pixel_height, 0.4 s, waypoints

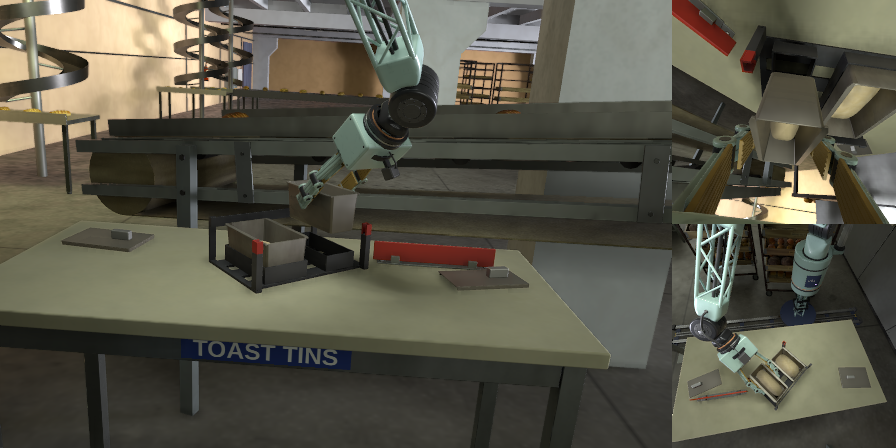R -13 270 1198, -45 69 57, -78 -1 -62, 81. Base. Camera 423, 2 27 96, 100 -6 0

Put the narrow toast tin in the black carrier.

R321205129500500500489 B500500500
